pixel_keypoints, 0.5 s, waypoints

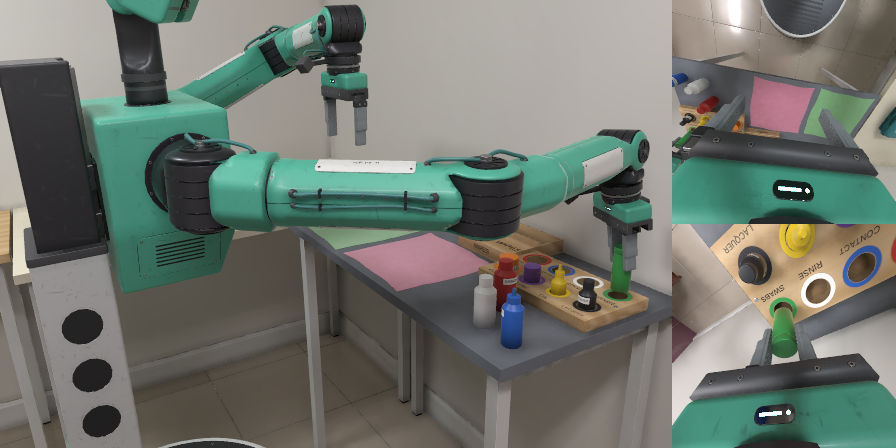R 526 67 1099, 19 92 34, -12 -32 94, 31. L 19 -180 1198, 4 94 33, -46 -28 84, 110. Base. Camera 546, -5 -94 -33

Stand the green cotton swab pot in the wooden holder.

R779472505788569509775557500 L506273500494358500524373500 B500500500
